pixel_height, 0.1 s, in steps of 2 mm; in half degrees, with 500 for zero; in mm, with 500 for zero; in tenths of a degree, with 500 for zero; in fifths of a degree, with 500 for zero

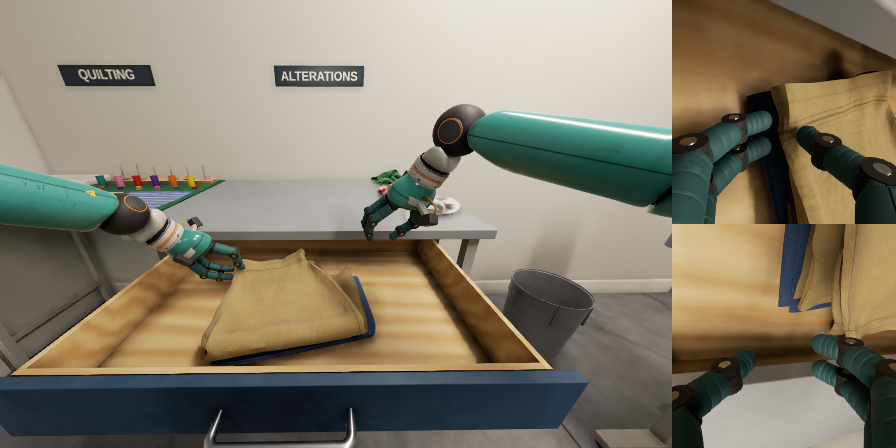R 101 207 439, -34 87 35, -92 -25 -29, 44, tips 0 -31 146, 12 30 147, -12 30 147. L -250 312 460, 49 76 43, 85 -52 -5, 19, tips 0 18 145, 12 -18 147, -12 -18 146. Base. Head 0 23. Camera 1001, 0 39 92, 100 0 0

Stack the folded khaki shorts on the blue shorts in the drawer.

R382232397500500500501t500500500i500500500m500500500 L222267346500500500512t500506500i500495500m500495500 B500500500 E499500
